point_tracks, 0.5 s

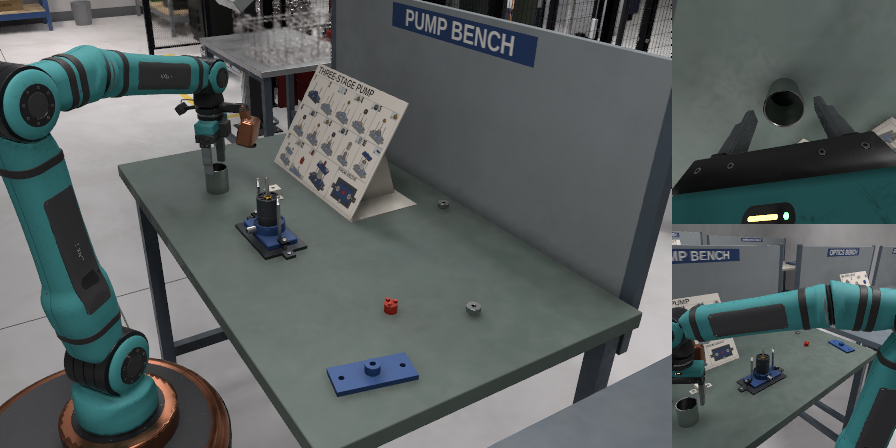R -306 -154 1611, 0 88 47, 17 -46 87, 80. Camera 694, 0 -88 -47
0: (209.8, 116.7, 1.555)
1: (207.3, 169.9, 1.568)
2: (220.7, 155.0, 1.654)

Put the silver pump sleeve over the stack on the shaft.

0: (210.4, 122.1, 1.561)
1: (208.0, 175.0, 1.574)
2: (221.3, 160.0, 1.661)
